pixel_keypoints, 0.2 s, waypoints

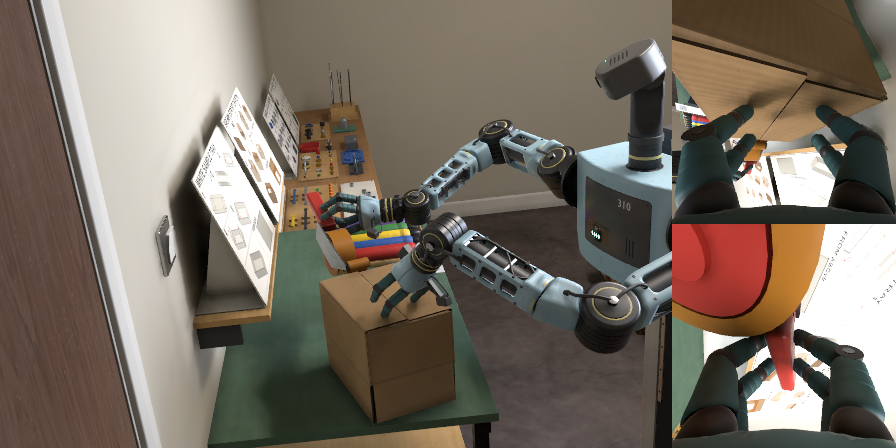R -23 -18 1899, -99 10 10, -14 -74 -66, 16, tips 18 -17 131, 19 15 130, -19 16 130, -19 -16 131. L 119 146 1542, -33 57 75, -76 31 -57, 64, tips 19 41 131, 19 -39 131, -19 -40 131, -19 40 131. Base. Camera 1756, -11 -92 -37

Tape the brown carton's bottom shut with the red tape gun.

R539461488490469485489461488t501523489i499475487m499468482r499532482 L583563501541623500575598503t501502500i500493500m500500500r500500500 B500500500
